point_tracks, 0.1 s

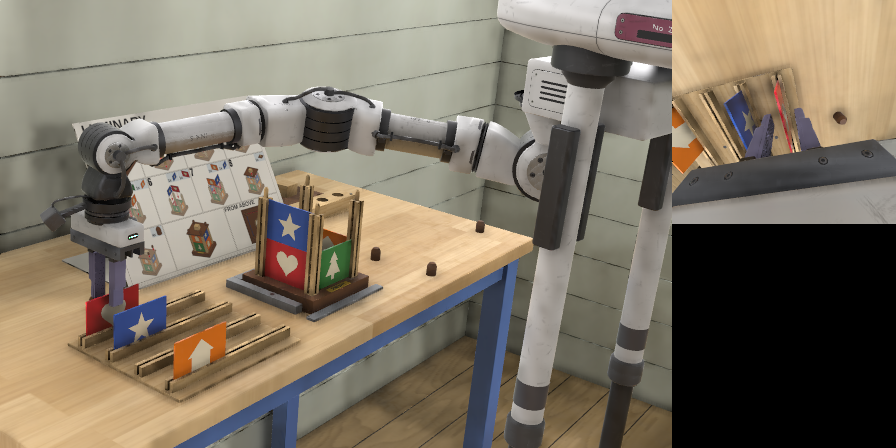R -343 104 1412, -8 94 33, -79 -26 55, 30. Base. Camera 1509, 7 -94 -33
0: (106.1, 216.6, 1.373)
1: (117.2, 297.3, 1.398)
2: (95.3, 287.4, 1.426)
base: (0.000, 0.000, 0.000)

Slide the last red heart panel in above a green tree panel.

0: (106.2, 220.5, 1.375)
1: (117.3, 301.0, 1.400)
2: (95.3, 291.0, 1.428)
